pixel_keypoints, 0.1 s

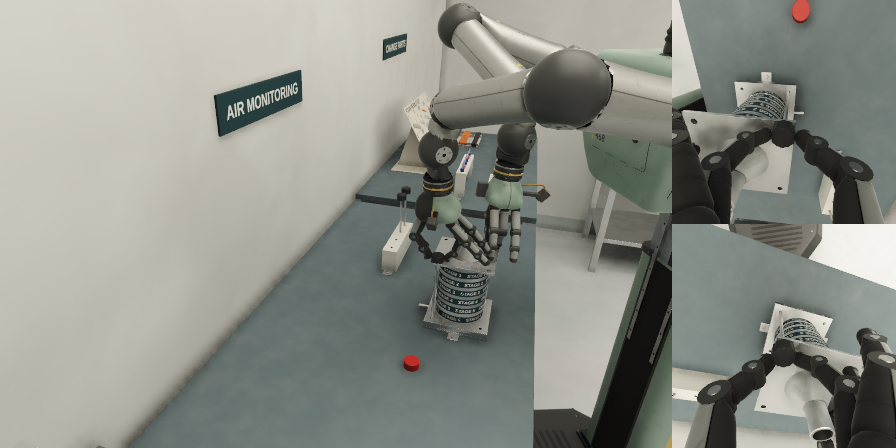R 352 35 1058, -8 91 40, -2 40 -92, 17, tips 0 -18 144, 23 81 144, 0 17 146, -23 73 147. L 218 63 1004, 10 88 46, -92 -10 38, 23, tips 0 21 145, 23 -101 131, 0 -20 147, -23 -100 131. Base. Camera 681, -1 -90 -43

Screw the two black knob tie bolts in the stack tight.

R668447499655518493657525506t500516494i500500500m500476489r500504498 L601466501595539499607543502t500498499i500498499m500504499r500497497
